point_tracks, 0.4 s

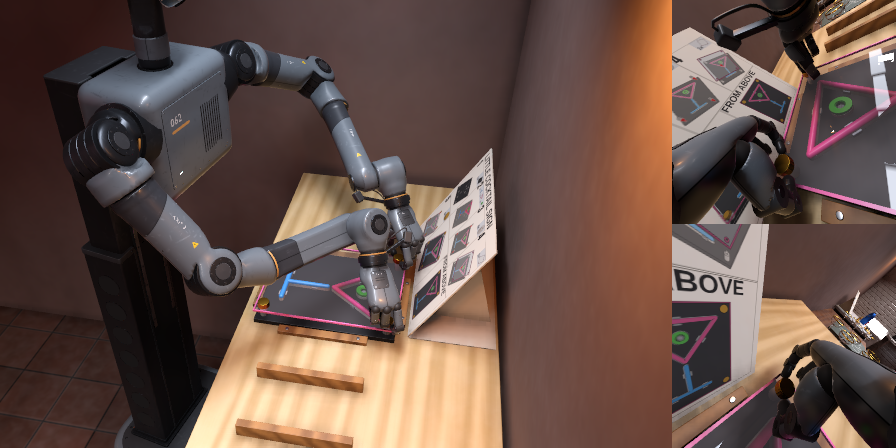R 109 218 1345, -1 81 59, 22 58 -79, 17, tips 14 24 108, 26 70 109, 6 45 63, -14 43 56. L 159 92 1520, -2 81 59, -47 -53 70, 19, tips 20 -21 107, 26 -69 108, 6 -45 63, -14 -43 56. Base. Camera 1006, 1 -81 -59
0: (387.8, 281.5, 1.274)
1: (382.4, 316.7, 1.359)
2: (387.1, 328.6, 1.330)
3: (0.014, 0.024, 0.108)
4: (0.026, 0.070, 0.109)
5: (0.006, 0.045, 0.063)
6: (-0.014, 0.043, 0.056)
10: (403.5, 220.9, 1.449)
11: (394.9, 255.6, 1.534)
12: (403.5, 264.7, 1.506)
13: (0.020, -0.021, 0.107)
14: (0.026, -0.069, 0.108)
15: (0.006, -0.045, 0.063)
16: (-0.014, -0.043, 0.056)
base: (0.000, 0.000, 0.000)

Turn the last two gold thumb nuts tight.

0: (387.9, 282.6, 1.271)
1: (379.2, 318.5, 1.355)
2: (390.2, 328.8, 1.330)
3: (0.014, 0.023, 0.107)
4: (0.026, 0.071, 0.109)
6: (-0.013, 0.042, 0.057)
10: (403.0, 221.2, 1.449)
11: (392.4, 257.3, 1.529)
12: (404.8, 263.4, 1.511)
13: (0.017, -0.023, 0.107)
14: (0.026, -0.068, 0.108)
15: (0.006, -0.044, 0.074)
16: (-0.014, -0.040, 0.066)
base: (0.000, 0.000, 0.001)
